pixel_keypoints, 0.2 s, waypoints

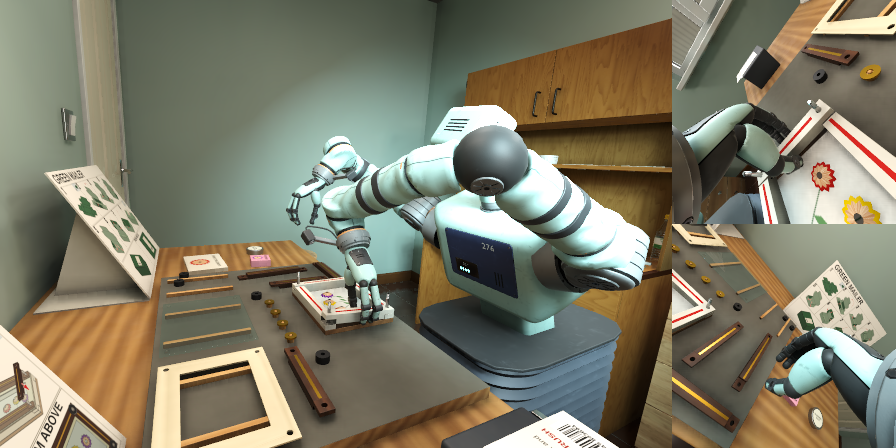R -81 -9 859, -5 98 19, -90 4 -43, 26, tips 13 20 104, 18 59 106, 3 59 105. L 43 159 593, -1 98 20, -43 -19 89, 30, tips 12 -18 104, 18 -60 105, 3 -60 105. Base. Camera 1131, 5 -98 -19

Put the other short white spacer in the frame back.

R470424500475493498461494502t500500500i500500500 L528533505519620503533637503t500500500i500500500m500501500 B500500500
